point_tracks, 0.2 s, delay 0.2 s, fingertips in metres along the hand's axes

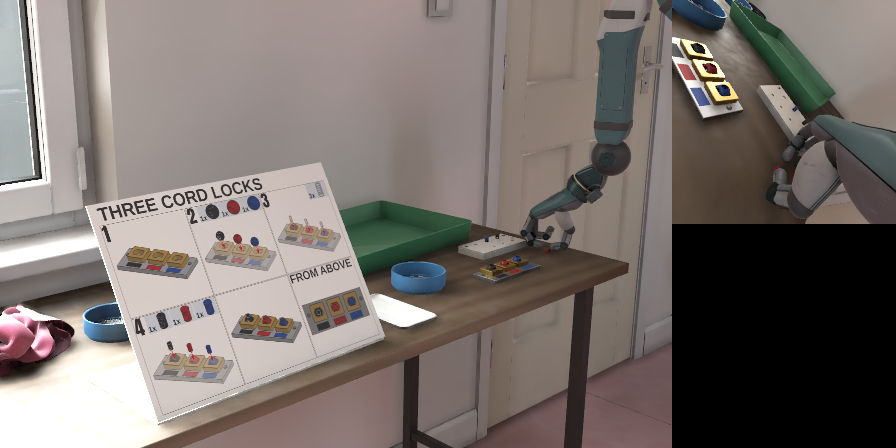R 437 56 1898, 0 96 27, -88 -12 46, 7, tips 18 31 106, 18 62 108, 6 44 74. Base. Camera 563, 0 -96 -27
0: (548.6, 193.7, 1.866)
1: (551.6, 250.7, 1.892)
2: (538.9, 248.9, 1.904)
3 thumb: (0.018, 0.031, 0.106)
4 index: (0.018, 0.062, 0.108)
5 middle: (0.006, 0.044, 0.074)
base: (0.000, 0.000, 0.000)

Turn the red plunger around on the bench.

0: (548.1, 192.7, 1.866)
1: (551.1, 249.7, 1.892)
2: (538.4, 247.9, 1.904)
3 thumb: (0.018, 0.031, 0.107)
base: (0.000, 0.000, -0.001)
